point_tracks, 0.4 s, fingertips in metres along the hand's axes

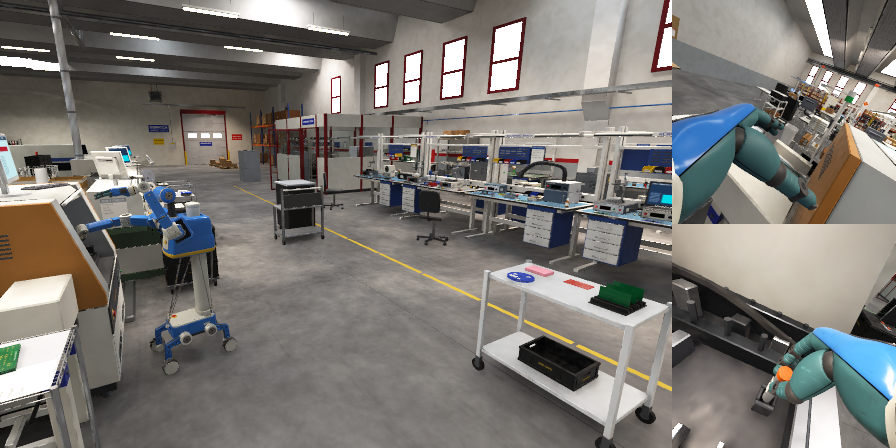R -2126 209 2896, -30 95 6, -41 -19 89, 11, tips 15 31 124, 21 56 125, 4 59 125. L -1405 -168 2138, -93 33 13, 10 -9 99, 96, tips 15 12 123, 21 -106 124, 4 -106 125. Base. Camera 1805, -1 -97 -23
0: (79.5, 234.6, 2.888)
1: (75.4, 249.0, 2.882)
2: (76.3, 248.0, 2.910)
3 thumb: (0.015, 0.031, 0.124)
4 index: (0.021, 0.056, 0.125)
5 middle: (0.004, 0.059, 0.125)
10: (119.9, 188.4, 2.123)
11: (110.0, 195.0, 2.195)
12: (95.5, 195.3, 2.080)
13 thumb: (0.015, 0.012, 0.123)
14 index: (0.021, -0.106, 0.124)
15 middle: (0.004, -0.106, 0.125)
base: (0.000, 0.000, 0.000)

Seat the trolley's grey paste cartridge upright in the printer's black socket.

0: (79.8, 235.6, 2.890)
1: (75.8, 249.8, 2.889)
2: (76.4, 249.1, 2.907)
3 thumb: (0.015, 0.040, 0.122)
4 index: (0.021, 0.051, 0.123)
5 middle: (0.004, 0.056, 0.124)
10: (119.9, 188.3, 2.123)
11: (110.0, 195.0, 2.195)
12: (95.5, 195.3, 2.080)
